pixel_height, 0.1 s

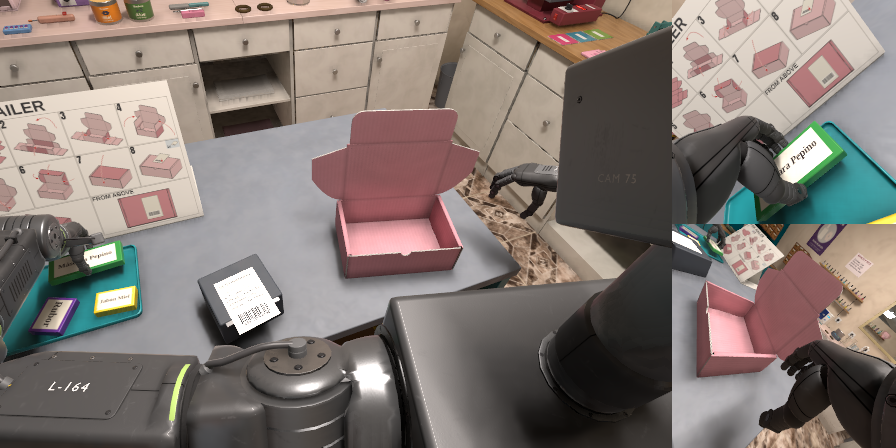R 376 531 544, -13 98 11, -76 -17 63, 58, tips 13 4 105, 17 74 105, 4 74 105, -11 75 103, -23 76 92. L -455 635 452, 0 100 0, 42 0 -91, 50, tips 13 -8 104, 18 -70 105, 3 -71 105, -11 -70 102, -23 -66 92. Base. Camera 685, 4 75 66, 100 -5 0

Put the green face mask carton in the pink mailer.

R508202154500500500499t500500500i500500500m500500500r500500500l500501500 L080243095501504500485t500483498i500509499m500505499r500501500l500500500 B500500500
